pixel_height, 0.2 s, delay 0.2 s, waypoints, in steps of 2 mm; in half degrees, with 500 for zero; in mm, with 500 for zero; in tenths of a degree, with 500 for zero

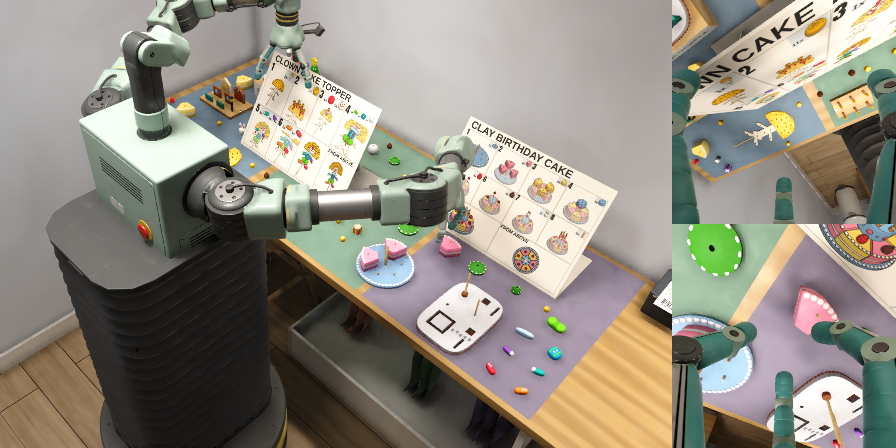R 313 1148 1221, 0 100 0, 79 0 -61, 54, tips 0 -35 146, 30 18 147, -30 18 146. L -93 956 1629, 0 100 0, 72 0 -69, 142, tips 0 82 147, 71 -41 147, -71 -41 147. Base. Camera 2018, 3 68 73, 100 -4 0

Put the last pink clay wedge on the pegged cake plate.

R451228430500461500501t500501500i500500500m501500500 L286071530500500500500 B500500500
